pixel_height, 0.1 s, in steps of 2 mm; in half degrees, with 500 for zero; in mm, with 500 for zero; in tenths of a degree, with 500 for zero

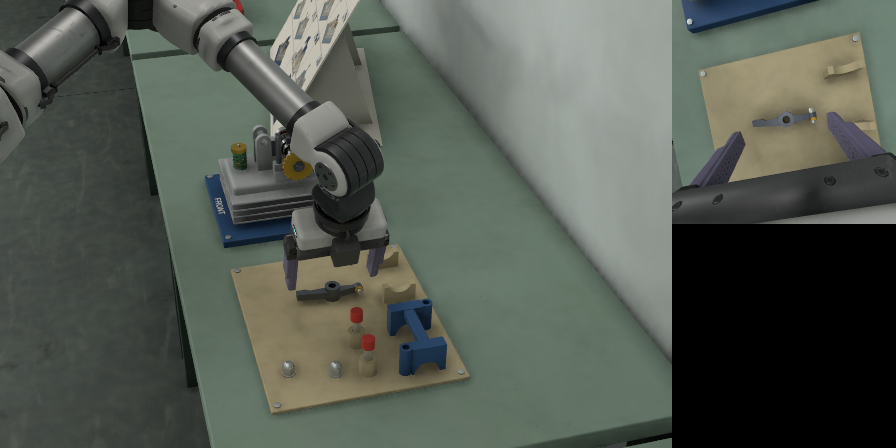R -12 788 1084, -9 94 33, 96 0 27, 101. Base. Camera 1695, 0 55 84, 100 1 0

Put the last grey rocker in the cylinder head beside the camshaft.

R331277449500500500500 B500500500
